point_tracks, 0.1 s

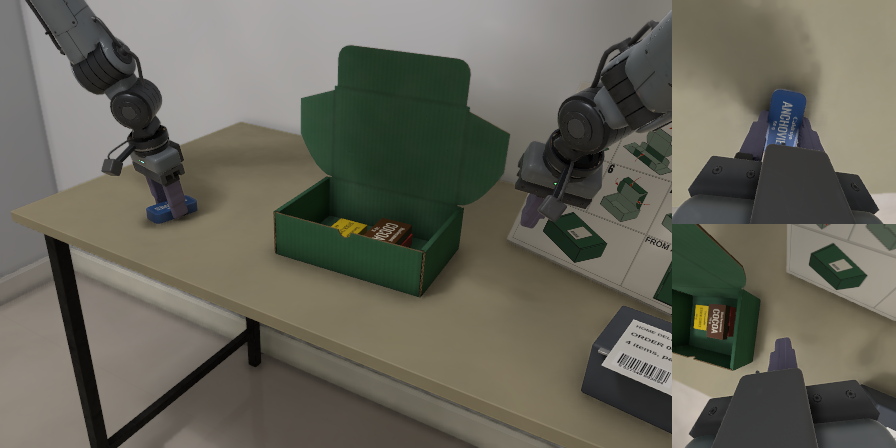R 277 -12 882, -11 53 84, 96 28 -5, 0. L -309 -35 1165, 13 81 57, 71 33 -62, 43. Base. Camera 522, 2 -89 -45
0: (565.1, 162.8, 0.781)
1: (522.6, 212.3, 0.883)
2: (536.3, 216.2, 0.882)
10: (151.3, 148.3, 1.096)
11: (179.6, 209.7, 1.145)
12: (161.3, 199.4, 1.184)
base: (0.000, 0.000, 0.000)

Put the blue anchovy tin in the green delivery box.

0: (564.8, 162.7, 0.781)
1: (522.3, 212.1, 0.883)
2: (536.1, 216.1, 0.882)
10: (152.0, 132.2, 1.083)
11: (180.3, 194.8, 1.133)
12: (162.4, 185.3, 1.170)
